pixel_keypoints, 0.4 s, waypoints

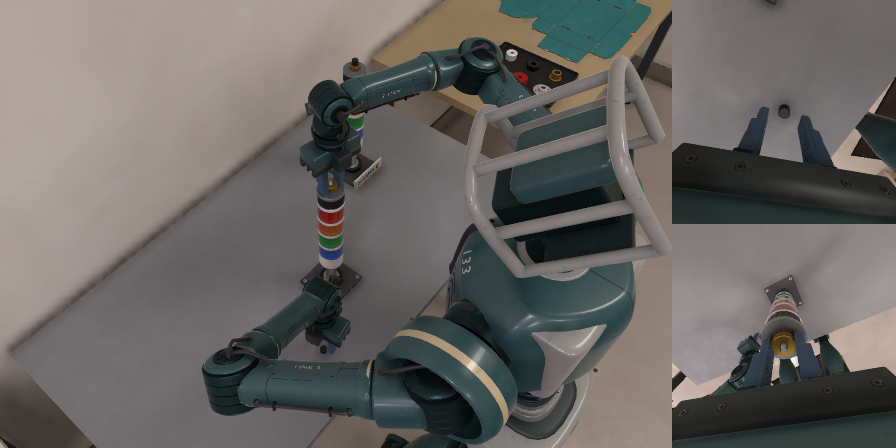R -10 -80 1168, 0 61 79, 78 -49 38, 27. L -29 267 1310, 0 61 79, 87 40 -30, 38. Base. Camera 1239, 0 -61 -79

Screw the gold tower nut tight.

R493374500485436510502441490 B500500500
